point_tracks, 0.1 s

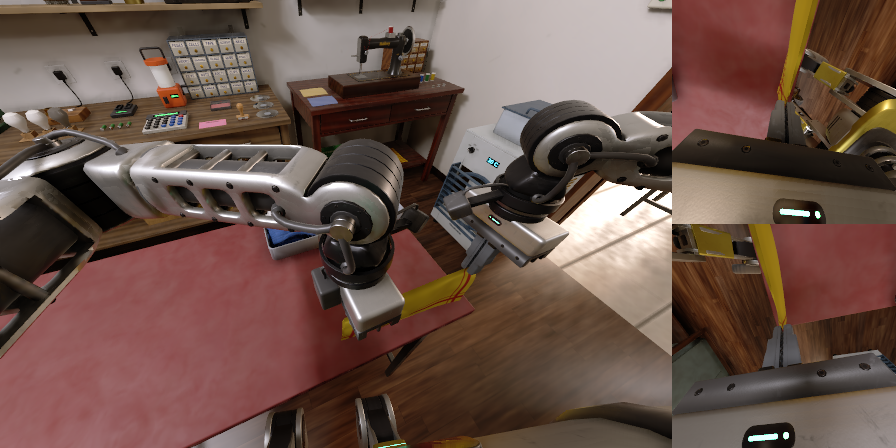R 225 67 369, -2 73 69, -37 -64 67, 2. L 26 125 313, 5 71 70, 37 64 -67, 2. Base. Camera 455, 0 -69 -73
0: (513.0, 206.9, 0.286)
1: (477.1, 268.7, 0.361)
2: (466.8, 258.5, 0.376)
10: (354.8, 261.6, 0.229)
11: (357.2, 319.5, 0.305)
12: (350.5, 305.3, 0.320)
base: (0.000, 0.000, 0.000)

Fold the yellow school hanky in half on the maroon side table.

0: (499.5, 209.4, 0.304)
1: (467.2, 266.9, 0.380)
2: (457.4, 256.7, 0.395)
10: (349.6, 260.5, 0.246)
11: (352.4, 314.1, 0.325)
12: (346.0, 300.2, 0.340)
